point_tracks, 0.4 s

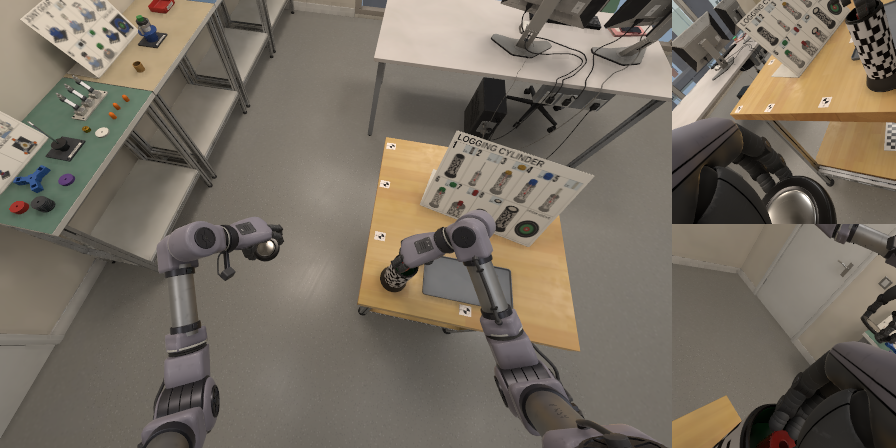R 204 120 746, -5 40 91, -97 19 -14, 17, tips 16 31 124, 22 62 124, 5 64 124, -12 43 55, -28 40 50. L -196 67 732, 0 41 91, -78 57 -26, 67, tips 15 -5 125, 24 -87 126, 5 -88 124, -12 -43 56, -28 -40 51. Base. Head -11 66. Camera 1802, 0 -41 -91
0: (421.5, 252.5, 0.636)
1: (412.6, 263.8, 0.748)
2: (400.4, 266.6, 0.743)
3: (0.016, 0.031, 0.124)
4: (0.022, 0.062, 0.124)
5: (0.005, 0.064, 0.124)
6: (-0.012, 0.043, 0.055)
7: (-0.028, 0.040, 0.050)
10: (252.8, 230.4, 0.623)
11: (251.6, 256.2, 0.721)
12: (278.1, 237.9, 0.743)
13: (0.015, -0.005, 0.125)
14: (0.024, -0.087, 0.126)
15: (0.005, -0.088, 0.124)
16: (-0.012, -0.043, 0.056)
17: (-0.028, -0.040, 0.051)
base: (0.000, 0.000, 0.000)
head: (-0.198, 1.149)

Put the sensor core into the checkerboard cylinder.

0: (421.6, 252.3, 0.635)
1: (412.1, 263.8, 0.747)
2: (401.1, 266.3, 0.742)
3: (0.015, 0.033, 0.123)
4: (0.022, 0.061, 0.125)
5: (0.005, 0.062, 0.125)
6: (-0.012, 0.042, 0.059)
7: (-0.028, 0.039, 0.053)
10: (252.9, 230.1, 0.622)
11: (253.9, 254.4, 0.723)
12: (276.0, 239.1, 0.741)
13: (0.019, -0.048, 0.116)
14: (0.023, -0.065, 0.124)
15: (0.005, -0.066, 0.119)
